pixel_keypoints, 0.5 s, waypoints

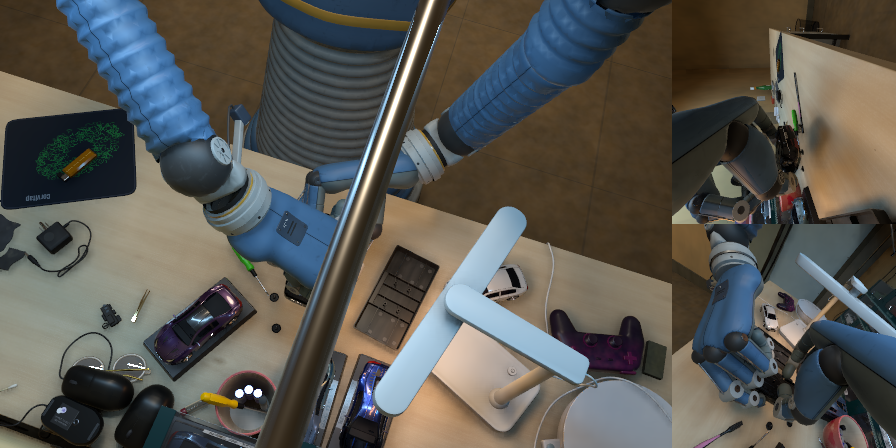R -42 76 956, -7 44 89, 94 34 -10, 2, tips 29 54 176, 32 96 179, 11 70 120, -18 65 107. L -27 57 999, -35 93 11, 94 35 -1, 32, tips 27 -37 198, 27 -117 199, 11 -72 101, -19 -69 90. Camera 993, 6 -44 -90

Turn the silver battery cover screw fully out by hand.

R479515520471560518481565518t500499500i500500500m500500500r500500500 L508449500493554500472543500t501472493i504528494m500500500r500500500
